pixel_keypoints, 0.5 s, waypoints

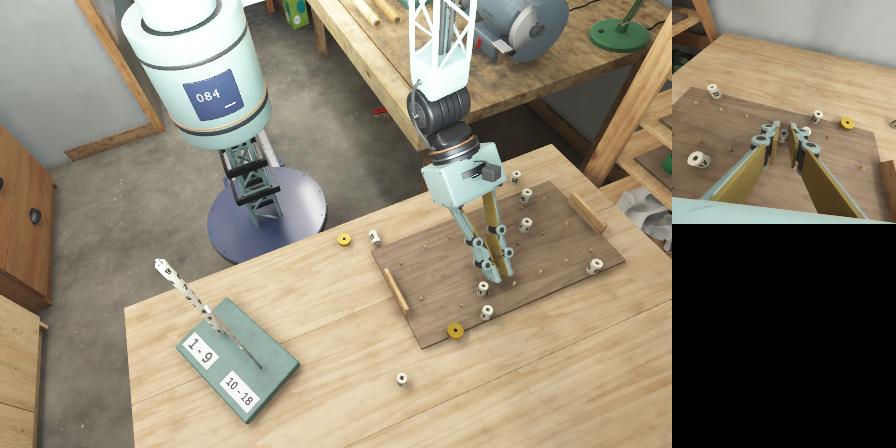R 319 86 826, 40 88 23, -87 45 -19, 16. Camera 805, -12 -57 -81

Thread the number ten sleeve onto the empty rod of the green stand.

R641471472665550471656556475
